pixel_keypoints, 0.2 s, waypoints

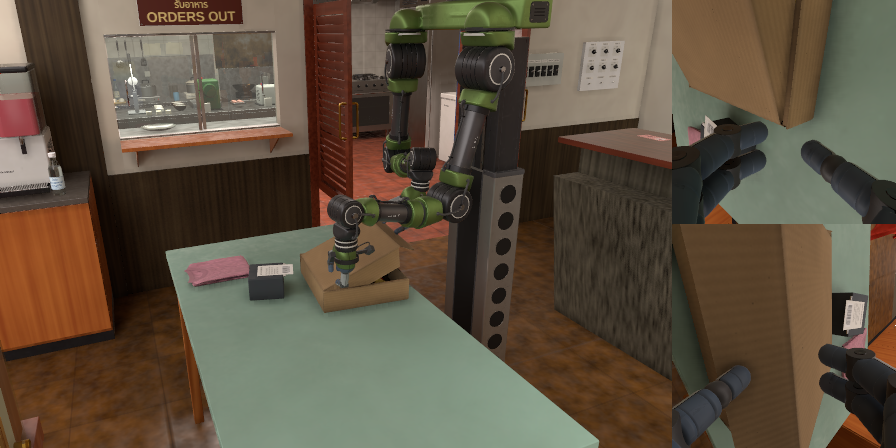R 182 1 1761, -65 76 7, -71 -57 -43, 50, tips 0 -34 145, 12 34 147, -12 33 146. L 3 142 1516, -17 51 84, 24 85 -47, 24, tips 0 21 145, 12 -20 147, -12 -20 147. Base. Camera 805, -2 -94 -34

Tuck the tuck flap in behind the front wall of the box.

R578458500562510501546489499t500499500i500500499m500501500 L500544511495586509491561511t500500500i500500500m500500500
